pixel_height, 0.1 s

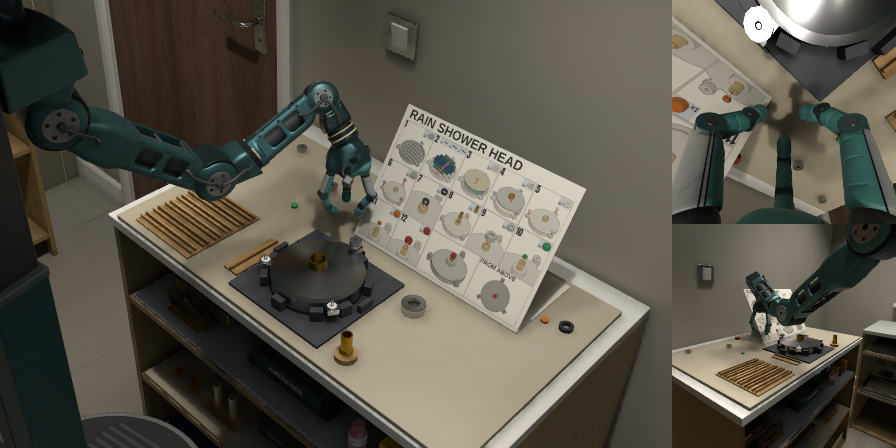R 55 1083 1474, 0 100 -1, -85 0 53, 41, tips 0 -29 152, 25 14 153, -25 15 152. Base. Camera 1171, 2 61 79, 100 -3 0

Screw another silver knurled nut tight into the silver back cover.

R341189089501487499499t500500499i500500500m500500500 B500500500
